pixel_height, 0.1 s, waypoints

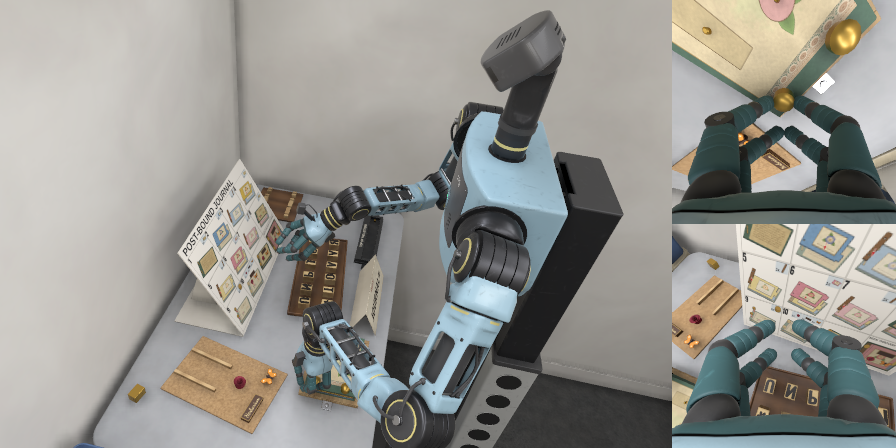R -50 886 939, -75 65 -13, -17 0 99, 16, tips 19 -16 131, 19 16 131, -19 16 131, -19 -16 131. L 32 1034 647, -7 100 -4, 47 0 -88, 18, tips 19 17 131, 19 -17 131, -19 -7 128, -19 8 128. Base. Camera 1083, 6 64 76, 100 -9 0

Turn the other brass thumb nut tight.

R285248197499500500500t500500500i500501500m500500501 L309374049500618499485t500493498i500509497m500498501r500501501 B501499500
